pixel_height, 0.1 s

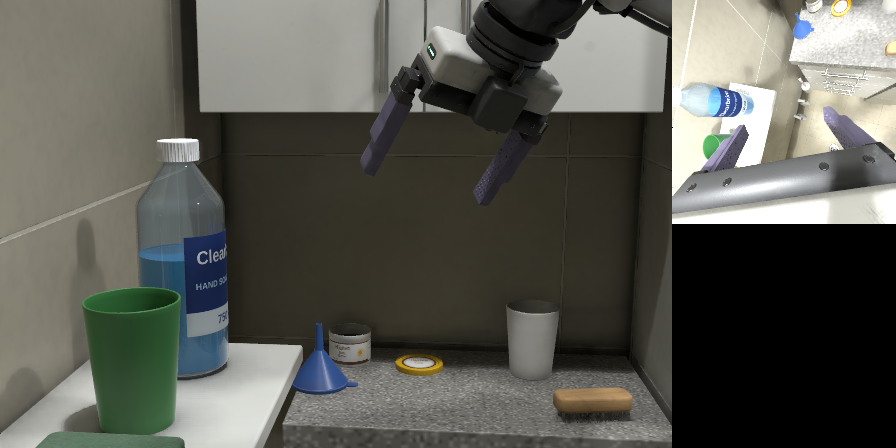R 83 90 722, -40 83 39, 90 28 33, 105. Camera 432, 0 18 98, 100 1 0

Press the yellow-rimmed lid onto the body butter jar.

R414206305504513494500
